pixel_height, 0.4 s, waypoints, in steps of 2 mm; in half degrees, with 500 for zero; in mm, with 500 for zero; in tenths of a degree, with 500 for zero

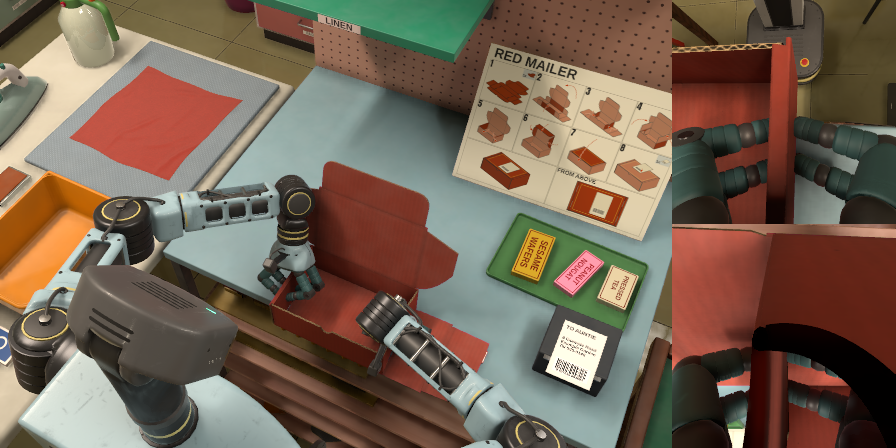R 82 1187 643, 17 92 36, -90 0 43, 0, tips 19 -6 107, 19 7 107, -19 5 106, -19 -7 106. L -127 1173 713, -9 88 -47, -88 15 44, 3, tips 19 12 107, 19 -7 106, -19 -6 106, -19 14 109. Base. Camera 2011, -3 79 61, 100 3 0

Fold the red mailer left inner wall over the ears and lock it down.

R398335408501499500501t500510493i500485488m500487489r500514489 L288300418510502519497t500493495i500519484m500508492r500481484 B500500500
